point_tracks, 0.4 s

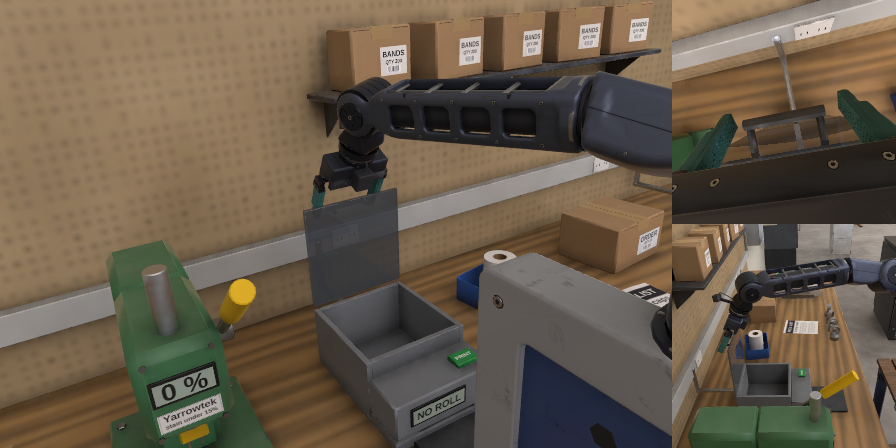R 17 -39 957, -16 67 73, 88 -24 41, 110. Camera 1508, -8 -92 -37
0: (355.0, 155.8, 0.870)
1: (313.5, 210.8, 0.931)
2: (372.1, 195.9, 0.984)

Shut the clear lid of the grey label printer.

0: (355.4, 156.0, 0.868)
1: (320.5, 209.5, 0.935)
2: (366.4, 197.8, 0.976)
